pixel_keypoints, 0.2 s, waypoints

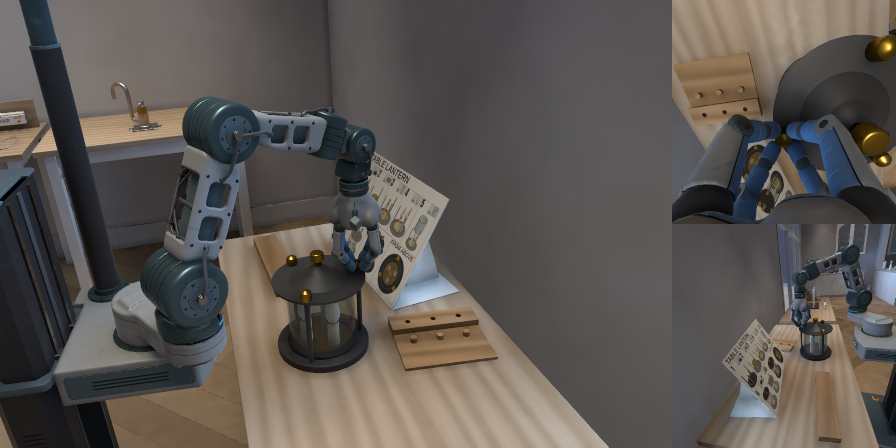R 46 78 1205, 6 90 43, -70 -28 66, 18, tips 0 -19 157, 18 0 156, 0 19 157, -19 0 156. Base. Camera 785, -5 -90 -43

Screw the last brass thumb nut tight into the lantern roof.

R518478501522558502518550499t500508496i487500494m500487494r513500494 B500500500
